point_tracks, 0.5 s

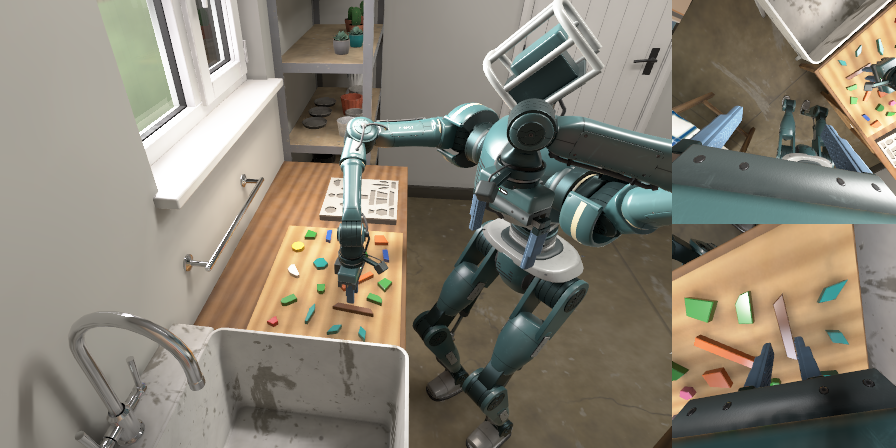R 46 194 1127, 3 81 58, -29 57 -77, 30. L 283 29 697, 3 81 58, -44 -51 74, 110. Base. Camera 887, -3 -81 -58
0: (351.0, 260.3, 1.057)
1: (353.7, 286.7, 1.147)
2: (349.1, 299.4, 1.108)
10: (515.6, 178.7, 0.628)
11: (473.2, 220.7, 0.745)
12: (529.5, 261.9, 0.649)
base: (0.000, 0.000, 0.000)

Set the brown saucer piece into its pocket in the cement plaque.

0: (352.2, 265.1, 1.059)
1: (354.8, 291.1, 1.149)
2: (350.2, 303.9, 1.110)
